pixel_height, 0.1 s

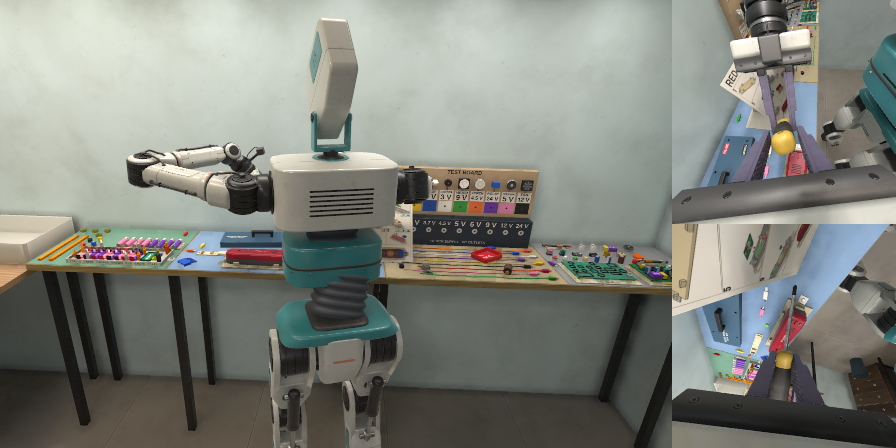R -144 515 1456, -63 76 -16, 24 0 -97, 29. L -181 479 1447, 66 73 17, 24 0 -97, 48. Base. Camera 712, 1 35 94, 100 -2 0

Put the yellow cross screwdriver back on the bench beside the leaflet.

R292212198500500500471 L274197260500499501500
